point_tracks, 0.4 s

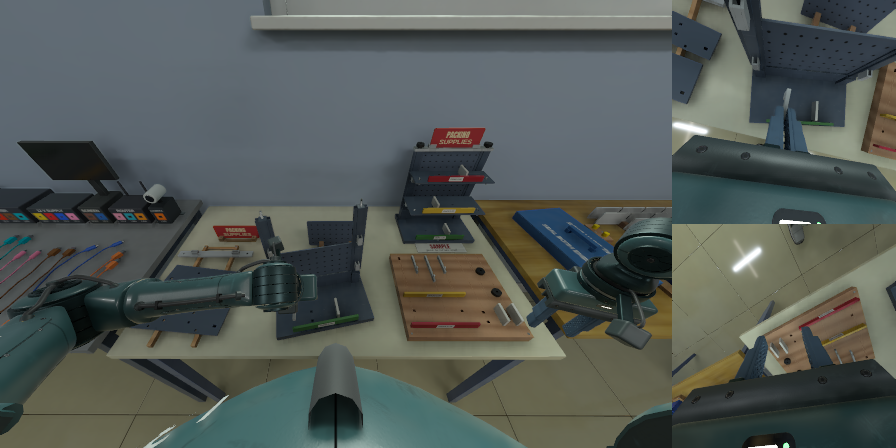R 399 185 417, 1 75 67, -95 -19 23, 48. L -96 157 533, -3 31 95, 100 -4 4, 4. Base. Head 0 42. Camera 642, 0 -74 -67
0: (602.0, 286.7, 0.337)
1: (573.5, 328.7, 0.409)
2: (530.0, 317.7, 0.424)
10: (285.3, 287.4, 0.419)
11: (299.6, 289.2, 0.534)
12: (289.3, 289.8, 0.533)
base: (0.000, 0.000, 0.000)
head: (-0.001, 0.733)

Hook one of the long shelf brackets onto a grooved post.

0: (602.0, 286.6, 0.337)
1: (573.6, 328.5, 0.409)
2: (530.1, 317.6, 0.424)
10: (263.6, 268.7, 0.442)
11: (278.2, 274.2, 0.556)
12: (269.7, 275.5, 0.554)
